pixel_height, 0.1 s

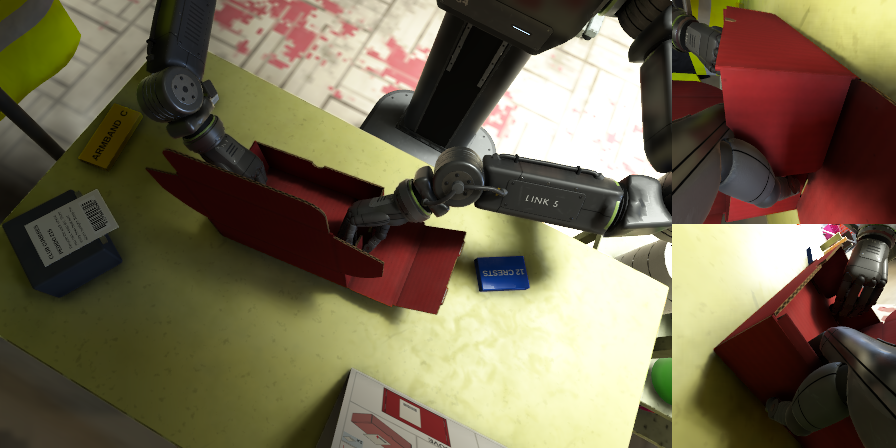R -102 706 319, -2 98 -21, 93 -6 -37, 12, tips 13 31 103, 17 56 105, 3 56 104, -10 55 102, -23 53 92. L 88 675 201, -20 76 -62, 92 -6 -38, 3, tips 9 -30 104, 17 -45 106, 4 -45 105, -11 -45 102, -23 -44 92. Base. Camera 730, 7 94 34, 100 -8 0

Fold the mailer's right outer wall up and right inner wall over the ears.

R245186023500500500488t503515494i500490497m500495498r500499500l500500500 L364241102501499500509t501506499i500491500m500492500r500493500l501490499 B500500500
